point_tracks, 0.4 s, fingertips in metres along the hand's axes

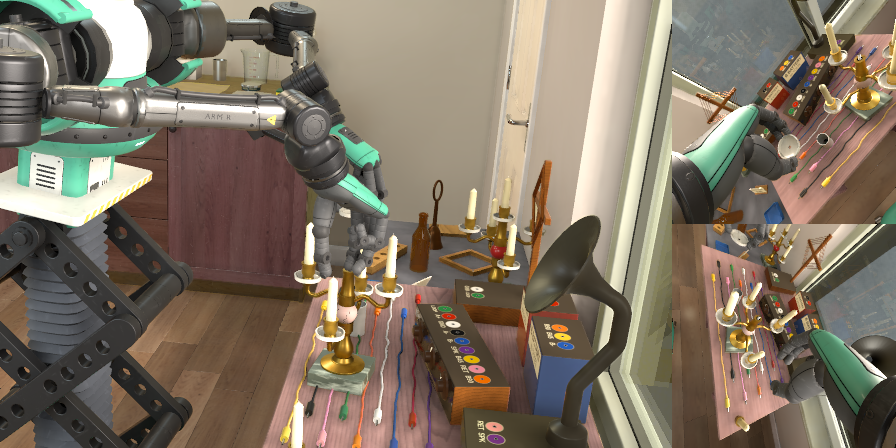R 6 53 1098, -10 97 23, 73 -9 68, 34, tips 15 22 125, 24 72 126, 7 71 126, -10 40 66, -21 40 60. L 27 -28 1414, -5 94 33, -90 -18 40, 35, tips 15 -21 124, 24 -71 125, 6 -71 125, -10 -43 56, -22 -42 51. Base. Camera 703, 6 -94 -32
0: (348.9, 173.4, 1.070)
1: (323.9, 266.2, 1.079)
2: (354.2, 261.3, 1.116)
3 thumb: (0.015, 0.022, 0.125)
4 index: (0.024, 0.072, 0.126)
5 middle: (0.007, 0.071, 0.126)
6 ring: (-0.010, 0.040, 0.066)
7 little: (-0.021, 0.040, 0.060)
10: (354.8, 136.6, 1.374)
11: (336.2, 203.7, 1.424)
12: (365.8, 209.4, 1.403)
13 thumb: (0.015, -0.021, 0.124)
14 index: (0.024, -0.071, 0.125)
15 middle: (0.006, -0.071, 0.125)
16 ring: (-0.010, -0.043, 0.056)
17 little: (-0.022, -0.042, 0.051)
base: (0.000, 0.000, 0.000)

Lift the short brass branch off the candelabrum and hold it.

0: (355.6, 157.8, 1.112)
1: (337.0, 249.1, 1.113)
2: (356.1, 242.9, 1.160)
10: (358.5, 162.8, 1.462)
11: (343.7, 226.2, 1.507)
12: (365.5, 229.1, 1.498)
13 thumb: (0.016, -0.032, 0.122)
14 index: (0.023, -0.066, 0.124)
15 middle: (0.006, -0.067, 0.124)
16 ring: (-0.010, -0.044, 0.056)
17 little: (-0.021, -0.041, 0.052)
